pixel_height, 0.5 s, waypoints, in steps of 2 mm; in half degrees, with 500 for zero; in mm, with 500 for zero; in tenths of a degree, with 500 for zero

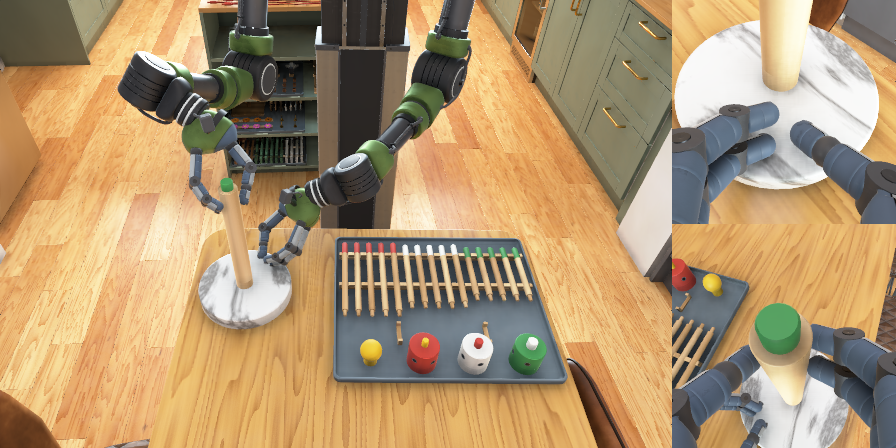R -177 572 654, 31 66 -68, -91 0 -41, 27, tips 0 -23 146, 12 21 147, -12 22 147. L -133 762 703, -56 56 -61, -73 1 68, 8, tips 0 13 145, 12 -12 147, -12 -12 146. Base. Camera 1762, 0 69 72, 100 0 0

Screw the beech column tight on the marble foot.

R229200594501534500482t500531483i500475489m500473489 L269259492503500499509t500501501i500499500m500482505 B500500500
